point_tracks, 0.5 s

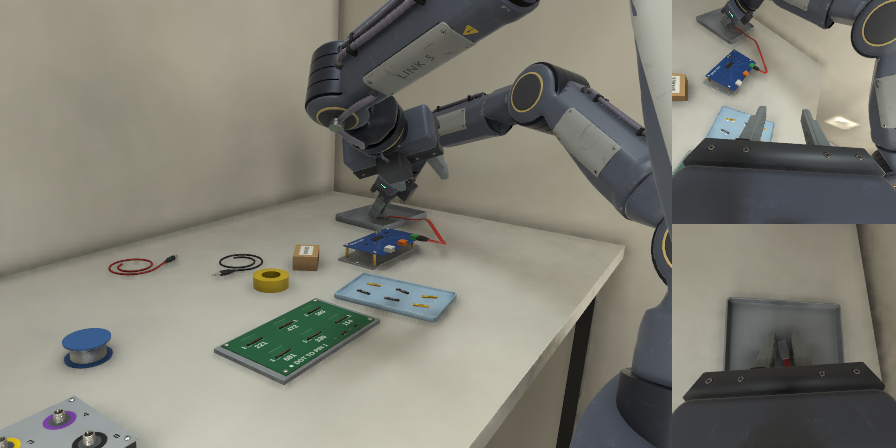R 96 -32 1245, -35 65 68, 59 -41 69, 21. L 113 -65 736, 48 33 81, 88 -23 -42, 50. Base. Camera 1131, 3 -96 -27
0: (399.6, 171.5, 1.164)
1: (372.1, 212.7, 1.231)
2: (381.9, 205.5, 1.260)
10: (382.3, 132.8, 0.639)
11: (444.1, 167.1, 0.721)
12: (395.0, 181.2, 0.751)
base: (0.000, 0.000, 0.000)

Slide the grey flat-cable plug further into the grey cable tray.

0: (410.3, 147.5, 1.137)
1: (377.9, 190.4, 1.199)
2: (390.1, 183.0, 1.235)
10: (382.2, 132.8, 0.639)
11: (444.0, 167.2, 0.721)
12: (394.9, 181.2, 0.751)
